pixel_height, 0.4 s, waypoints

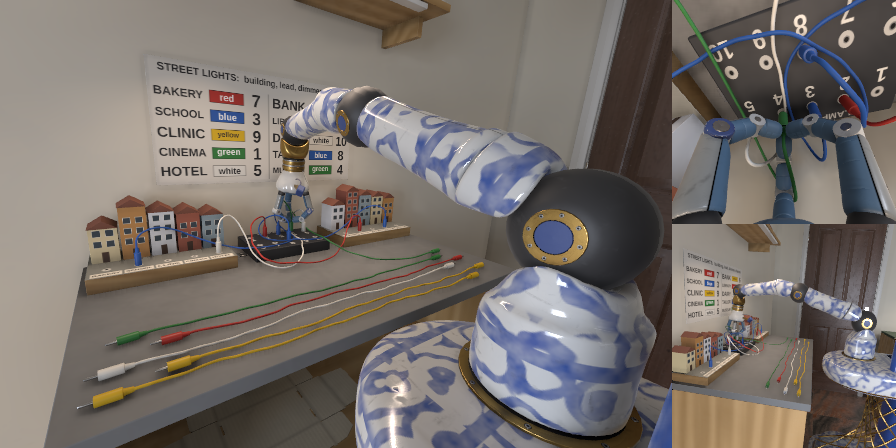R -120 216 856, -6 99 11, -98 -7 17, 5, tips 0 -11 132, 10 6 132, -8 5 133. Base. Camera 279, 1 25 97, 100 -4 0

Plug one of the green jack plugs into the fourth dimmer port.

R290224052501501500495t500510494i487493491m514492490 B500500499
